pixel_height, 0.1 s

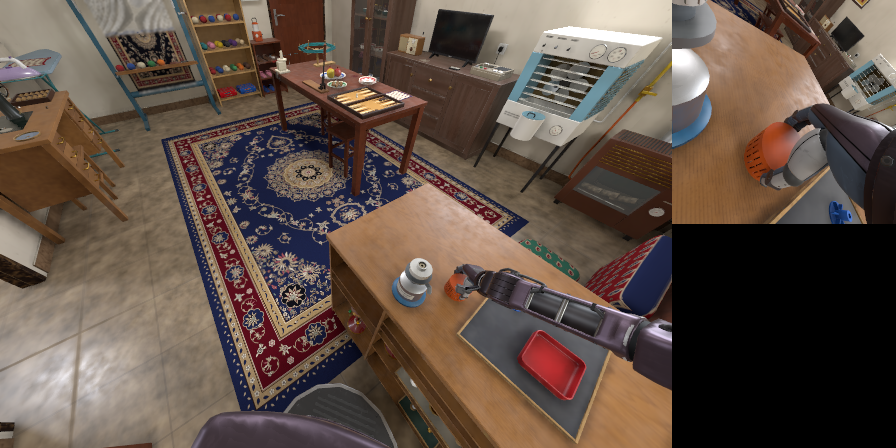R 372 625 308, 0 100 0, 22 0 98, 61, tips 13 3 104, 20 76 105, 5 76 105, -9 36 47, -18 35 43. Base. Camera 675, 0 75 66, 100 0 0

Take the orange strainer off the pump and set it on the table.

R458286038500500500485t501525498i499487500m500487498r500500500l500500500 B500500500
